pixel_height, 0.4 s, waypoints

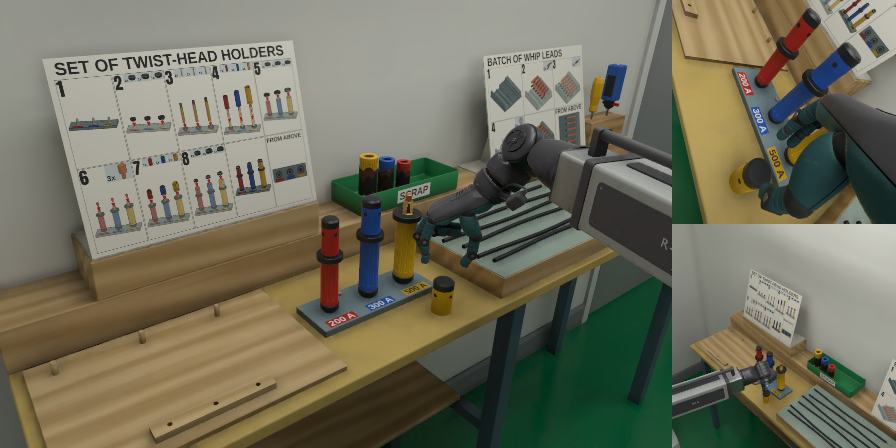R 197 461 846, 0 100 1, -97 0 26, 52, tips 15 14 122, 24 81 123, 6 82 123, -9 31 78, -18 32 70. Base. Camera 572, 1 43 90, 100 -1 0

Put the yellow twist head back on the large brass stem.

R444265095499499500501t500499500i500500500m500500500r500500500l500500500 B500500500
